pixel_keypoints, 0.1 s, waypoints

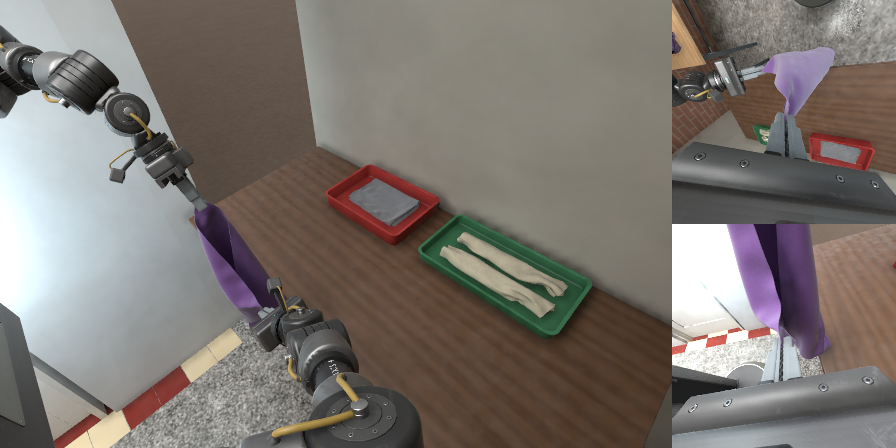R -156 200 789, -50 5 87, 72 -53 45, 2. L -284 -42 745, 49 75 44, -25 -36 90, 2. Base. Camera 1755, -9 -72 -68

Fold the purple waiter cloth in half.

R453651490433644497438636493 L328414533369479520369482528 B499500500
